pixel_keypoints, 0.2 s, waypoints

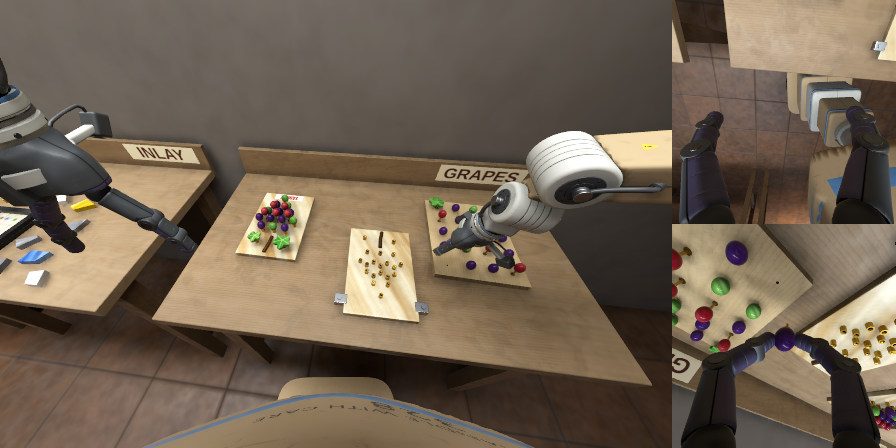R 274 53 557, -3 33 94, -85 48 -19, 17, tips 0 -16 145, 0 18 146. L -272 26 294, 0 67 75, 100 0 0, 126, tips 0 75 146, 0 -74 147. Base. Camera 557, 0 -67 -75

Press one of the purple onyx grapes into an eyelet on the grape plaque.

R611502512591520506584528512t500512495i500481492 L204411505348528503238529504 B500500500
